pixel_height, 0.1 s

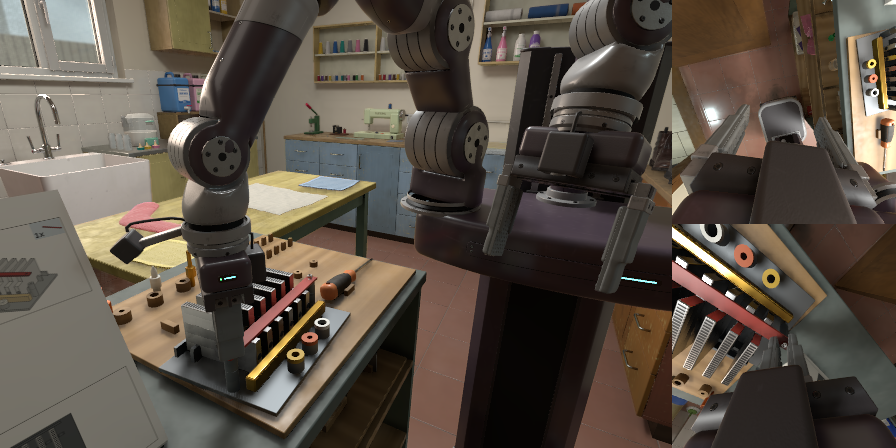R -125 278 371, 0 100 0, 41 0 -91, 14. L 206 151 332, -22 96 -19, -64 0 77, 94. Base. Camera 365, 0 33 94, 100 -1 0

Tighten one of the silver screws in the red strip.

R229341088500500500486 B500500500
